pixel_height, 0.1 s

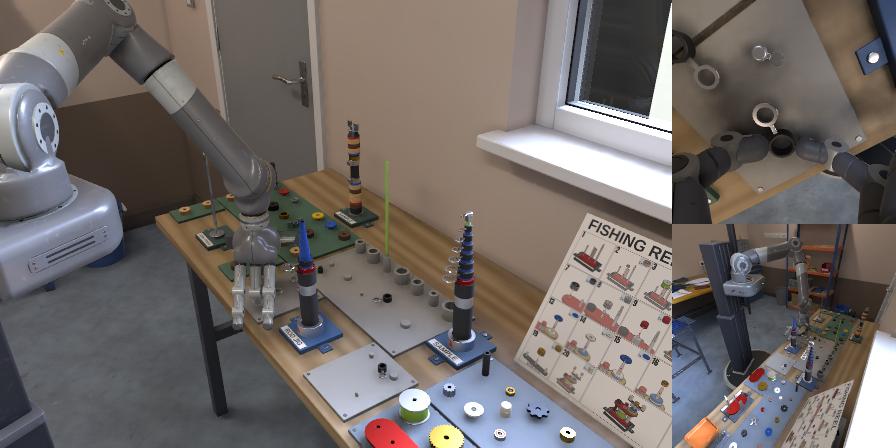R -194 758 1126, 0 100 -4, -5 -4 -100, 24, tips 0 -27 158, 30 120 161, 0 21 160, -30 123 158. Base. Camera 763, -2 46 89, 100 4 0

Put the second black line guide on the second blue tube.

R262295004500500500484t500503499i500495504m500496498r500493506 B500500500
